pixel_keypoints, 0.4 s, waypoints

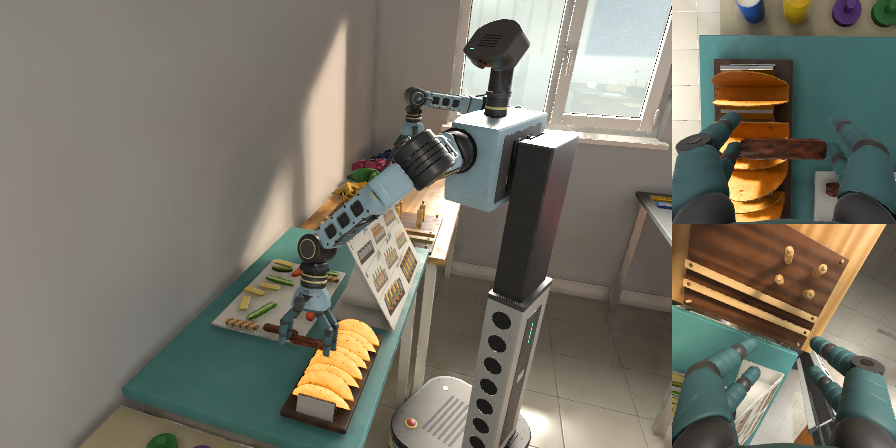R 283 -259 1724, -1 91 41, 100 -2 7, 53, tips 19 -35 131, 19 35 131, -19 35 131, -19 -35 131. L -66 270 1032, -11 99 12, -94 -14 30, 92, tips 19 55 132, 19 -53 132, -19 -57 132, -19 57 132. Base. Camera 1629, 1 -91 -42

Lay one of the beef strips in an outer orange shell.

R575351500562398500583397500t500500500i500500500m500500500r500500500 L490637419461709421507727421t500500500i500500500m500503501r500497501 B500500500
